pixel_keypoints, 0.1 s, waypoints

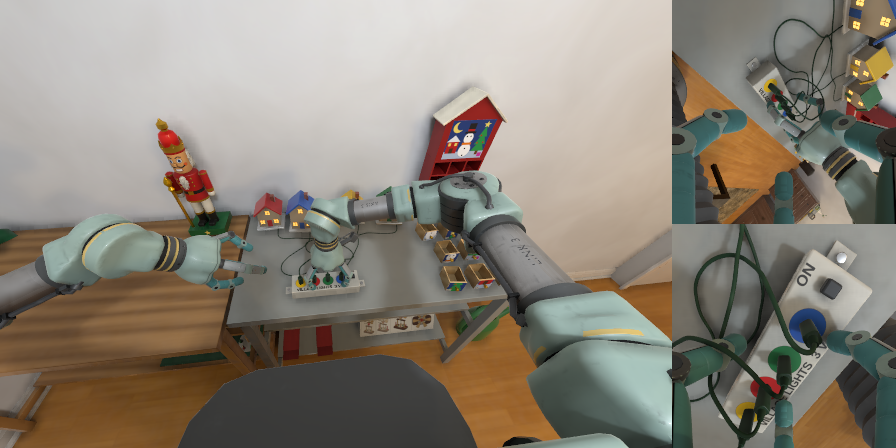R -23 155 684, 0 72 70, 11 69 -71, 80, tips 0 -44 146, 43 25 147, -44 25 147. L -200 95 532, 54 27 80, -21 -87 44, 72, tips 0 44 146, 38 -22 147, -38 -22 147. Base. Camera 637, 0 -72 -69

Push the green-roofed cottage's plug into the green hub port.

R490536495490556491493596499t500499500i496498499m505497499 L359549500411535497413588502t500500500i500500500m500500500
